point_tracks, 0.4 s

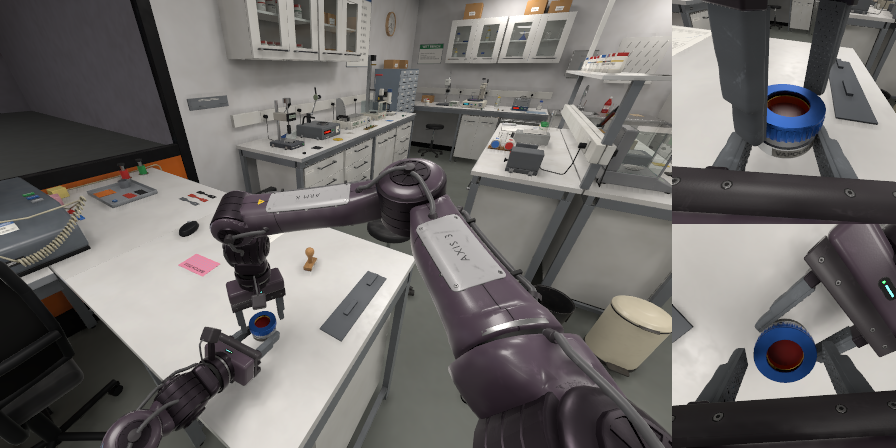R -169 220 615, 0 86 51, -89 23 -39, 74. L -171 257 635, 43 -20 88, 90 23 -38, 55. Base. Camera 605, 0 -86 -51
0: (253.8, 279.6, 0.554)
1: (281.4, 311.4, 0.634)
2: (240.7, 326.4, 0.597)
10: (222.5, 364.8, 0.529)
11: (275.6, 337.3, 0.620)
12: (250.6, 325.3, 0.649)
base: (0.000, 0.000, 0.000)

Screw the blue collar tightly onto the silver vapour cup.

0: (253.0, 279.6, 0.552)
1: (280.8, 311.5, 0.632)
2: (239.9, 326.6, 0.595)
10: (222.6, 364.8, 0.528)
11: (272.9, 335.8, 0.623)
12: (253.1, 326.4, 0.645)
